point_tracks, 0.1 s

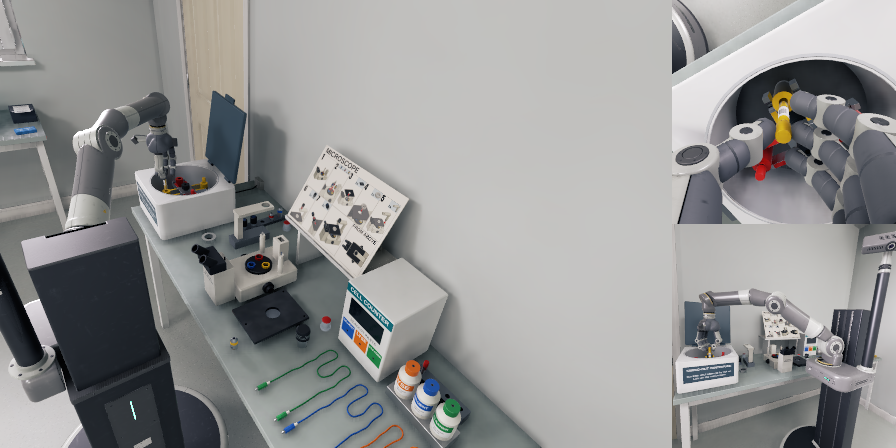R -708 -213 1657, -12 82 56, -13 -57 81, 12, tips 0 -19 176, 30 14 178, 0 16 179, -30 13 178. Base. Camera 1844, 12 -82 -56
0: (159.3, 144.2, 1.590)
1: (162.2, 173.1, 1.644)
2: (163.9, 169.5, 1.670)
3: (0.000, -0.019, 0.176)
4: (0.030, 0.014, 0.178)
5: (0.000, 0.016, 0.179)
6: (-0.030, 0.013, 0.178)
base: (0.000, 0.000, 0.000)

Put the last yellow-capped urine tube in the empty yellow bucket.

0: (160.1, 148.5, 1.600)
1: (163.3, 176.4, 1.659)
2: (164.3, 174.1, 1.675)
3: (0.000, -0.017, 0.176)
5: (0.000, 0.013, 0.178)
